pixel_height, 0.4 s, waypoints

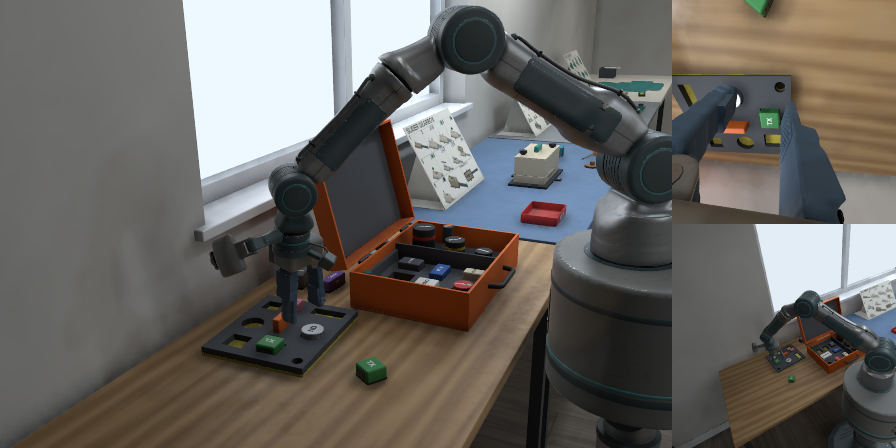R -101 558 1129, -7 99 10, -68 3 -73, 57. Base. Camera 685, -1 32 95, 100 3 0

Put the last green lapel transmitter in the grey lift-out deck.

R357345074509535512500 B500500500
